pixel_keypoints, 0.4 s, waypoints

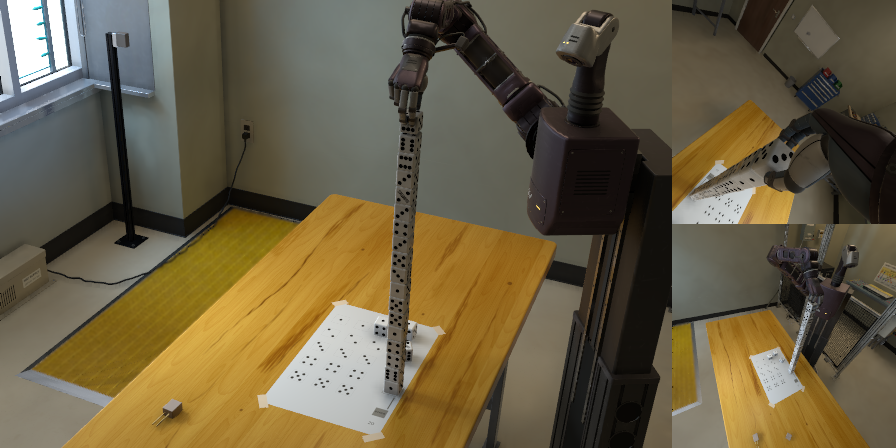R 146 -208 1658, -4 88 46, -37 42 -83, 32, tips 12 14 104, 20 59 106, 5 59 105, -8 36 47, -18 35 42. Base. Camera 1261, 2 -88 -47

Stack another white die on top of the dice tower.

R579253501577338497571347505t500516497i498493498m499491498r500500500l500500500 B500500500
